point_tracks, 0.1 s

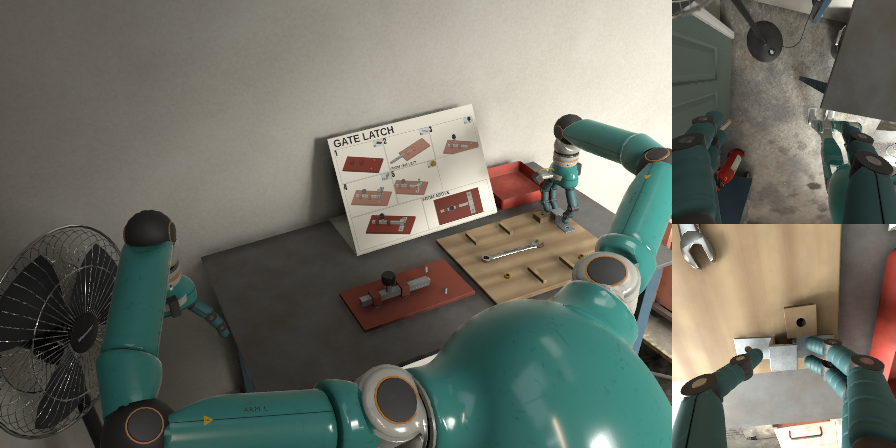R 578 -31 1609, 8 84 54, -29 -50 81, 46, tips 0 -32 145, 12 31 146, -12 31 146. L -260 209 1045, 7 83 55, 86 -33 40, 126, tips 0 75 145, 12 -74 147, -12 -74 147. Base. Camera 942, -7 -83 -55
0: (562.8, 170.3, 1.544)
1: (564.7, 217.2, 1.583)
2: (550.0, 204.9, 1.636)
3: (0.000, -0.032, 0.145)
4: (0.012, 0.031, 0.146)
5: (-0.012, 0.031, 0.146)
10: (165.8, 292.2, 0.979)
11: (221.5, 329.4, 1.074)
12: (138.9, 365.0, 1.016)
13: (0.000, 0.075, 0.145)
14: (0.012, -0.074, 0.147)
15: (-0.012, -0.074, 0.147)
base: (0.000, 0.000, 0.000)

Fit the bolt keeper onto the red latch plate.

0: (562.9, 170.2, 1.544)
1: (562.4, 215.2, 1.591)
2: (552.3, 206.7, 1.627)
3: (0.000, -0.021, 0.145)
4: (0.012, 0.019, 0.146)
5: (-0.012, 0.019, 0.146)
